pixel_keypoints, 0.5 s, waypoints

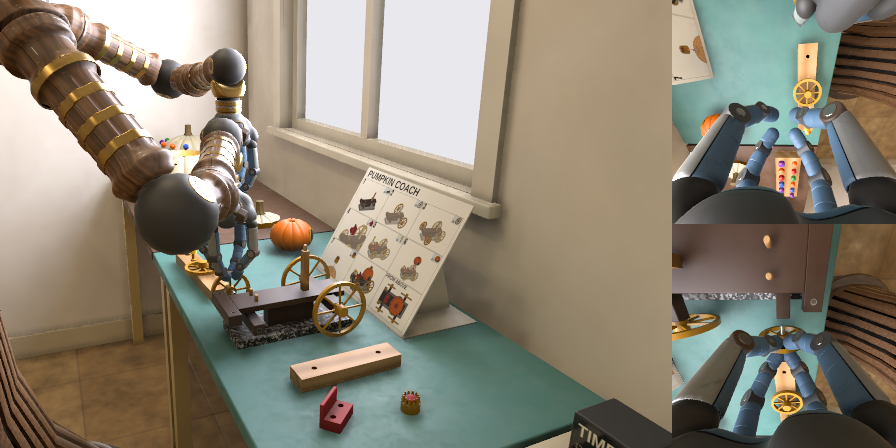R -228 102 1199, 0 97 23, -95 -7 30, 9, tips 0 -15 177, 14 -2 177, -1 13 178, -14 1 177. L -252 -84 1348, -3 96 28, -30 26 -92, 28, tips 0 24 178, 24 0 179, 0 -24 178, -24 0 179. Base. Camera 546, 3 -96 -29

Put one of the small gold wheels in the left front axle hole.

R390489499397572500389570498t499509495i488510493m506485490r514491491 L393371499391448502398443497t500500500i500500500m500500500r500500500 B500500500
